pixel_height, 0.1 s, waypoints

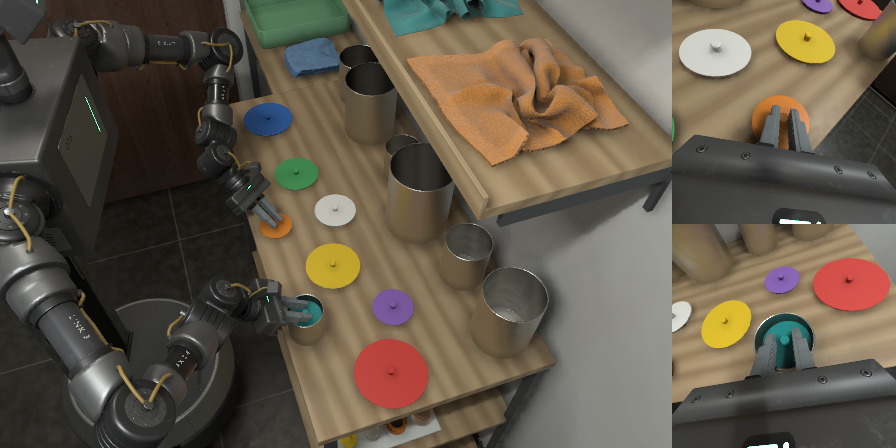R -84 1119 657, 75 61 25, 31 0 -95, 23. L -171 1182 958, 67 61 -43, -55 0 -84, 13. Camera 1207, -1 78 62, 100 1 0

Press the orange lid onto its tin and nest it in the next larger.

R303311086500500500495 L274220026501500500487
